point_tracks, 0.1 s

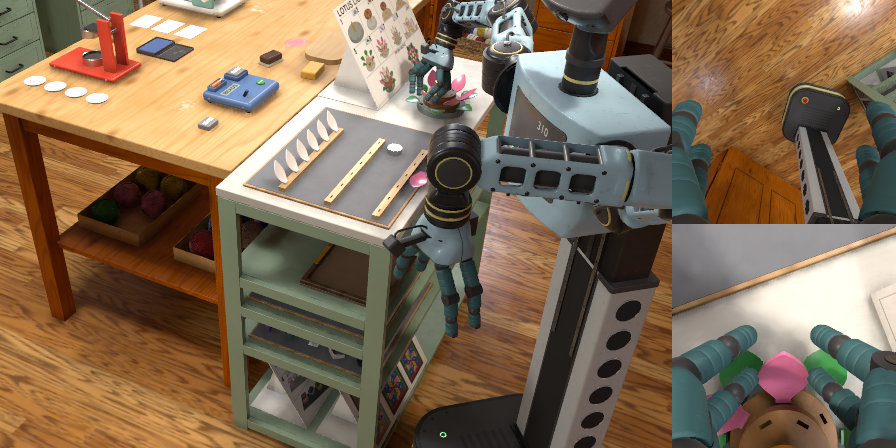R 241 -356 2177, -36 89 26, -70 -45 56, 37, tips 19 -26 131, 19 27 131, -19 26 131, -19 -28 131. L 139 98 1110, -3 81 59, -47 -53 70, 112, tips 19 66 131, 19 -66 131, -19 -66 131, -19 66 131. Base. Camera 1918, 3 -81 -59
0: (440.8, 50.5, 2.146)
1: (431.3, 96.0, 2.162)
2: (415.5, 88.6, 2.193)
3: (0.019, -0.026, 0.131)
4: (0.019, 0.027, 0.131)
5: (-0.019, 0.026, 0.131)
6: (-0.019, -0.028, 0.131)
10: (444.4, 223.6, 1.039)
11: (409.4, 266.2, 1.157)
12: (462.6, 322.5, 1.064)
13: (0.019, 0.066, 0.131)
14: (0.019, -0.066, 0.131)
15: (-0.019, -0.066, 0.131)
16: (-0.019, 0.066, 0.131)
base: (0.000, 0.000, 0.000)

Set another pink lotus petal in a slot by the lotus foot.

0: (440.8, 51.0, 2.147)
1: (431.3, 96.6, 2.163)
2: (415.4, 89.1, 2.195)
3: (0.019, -0.027, 0.131)
5: (-0.019, 0.020, 0.130)
6: (-0.019, -0.022, 0.130)
10: (444.3, 223.6, 1.039)
11: (409.3, 266.1, 1.157)
12: (462.5, 322.4, 1.064)
